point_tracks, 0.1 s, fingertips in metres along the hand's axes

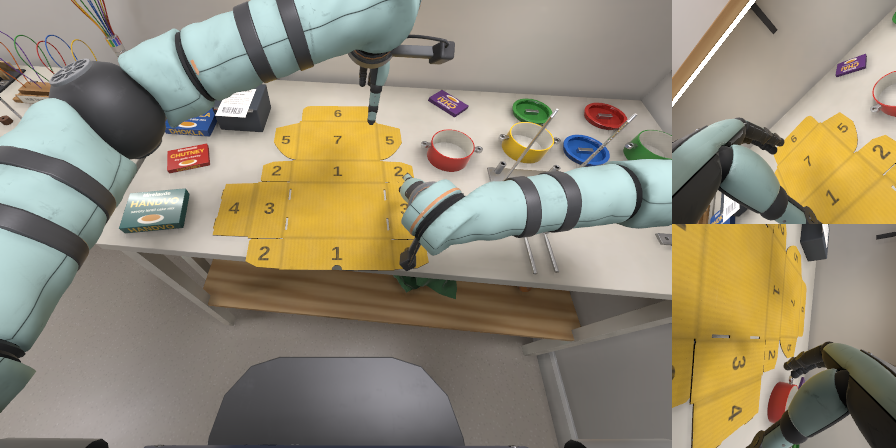R 169 -35 544, 56 19 81, -47 -73 50, 81, tips 13 -10 103, 18 89 104, 3 90 105. L 56 -208 483, 0 53 85, 0 85 -53, 81, tips 13 10 103, 18 -89 104, 3 -89 105. Base. Head 0 52. Camera 551, 0 -53 -85
0: (401.7, 184.8, 0.448)
1: (443.4, 223.8, 0.519)
2: (409.6, 186.2, 0.569)
3 thumb: (0.013, -0.010, 0.103)
4 index: (0.018, 0.089, 0.104)
5 middle: (0.003, 0.090, 0.105)
10: (377.9, 15.1, 0.381)
11: (370.7, 117.2, 0.456)
12: (367.0, 79.3, 0.509)
13 thumb: (0.013, 0.010, 0.103)
14 index: (0.018, -0.089, 0.104)
15 middle: (0.003, -0.089, 0.105)
base: (0.000, 0.000, 0.000)
head: (0.001, 0.906)

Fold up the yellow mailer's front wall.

0: (369.8, 205.8, 0.435)
1: (400.4, 248.1, 0.523)
2: (371.8, 205.1, 0.564)
10: (378.0, 14.9, 0.381)
11: (370.7, 117.2, 0.456)
12: (367.0, 79.2, 0.509)
